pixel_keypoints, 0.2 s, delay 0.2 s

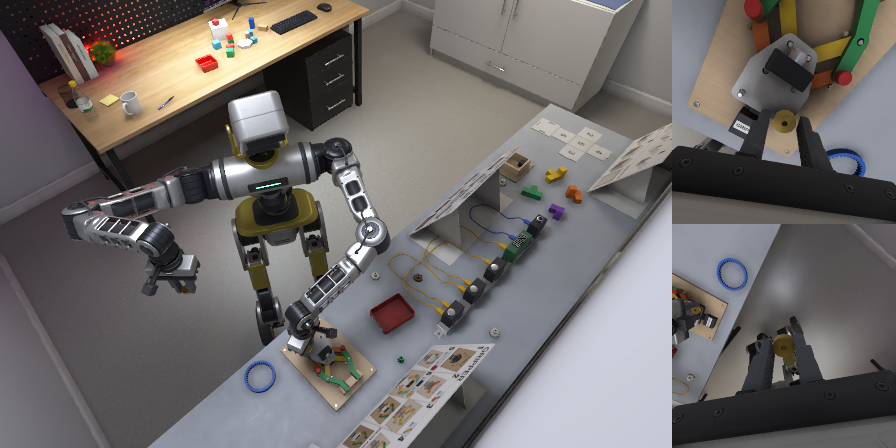R -386 164 1119, 5 63 78, -100 0 6, 25. L -87 370 1311, 4 63 78, -43 72 -55, 33. Base. Camera 1303, -5 -63 -78

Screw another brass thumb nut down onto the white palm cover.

R334555500353594500347594499 L466656500472694499469670501 B500500500
